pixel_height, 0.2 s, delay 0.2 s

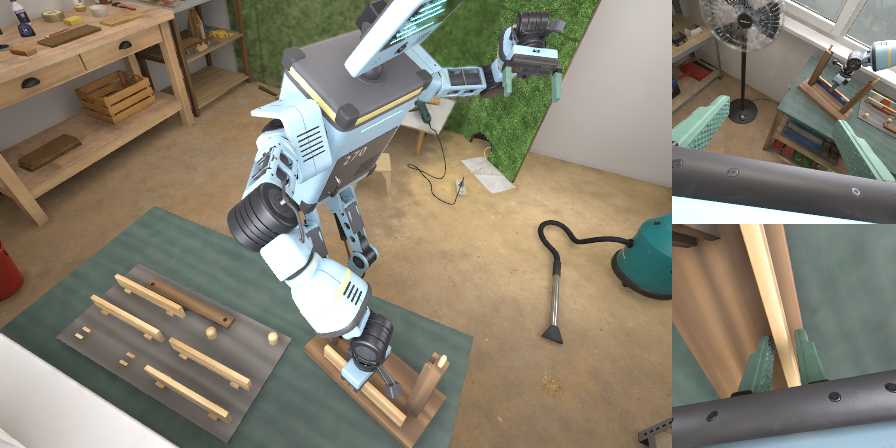R 87 860 336, -1 100 -1, -69 -1 -73, 24. L 503 404 872, -11 48 -87, -99 -5 10, 110. Base. Camera 930, 2 71 70, 100 -3 0

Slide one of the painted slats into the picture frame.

R359378071 L531092526 B500500500
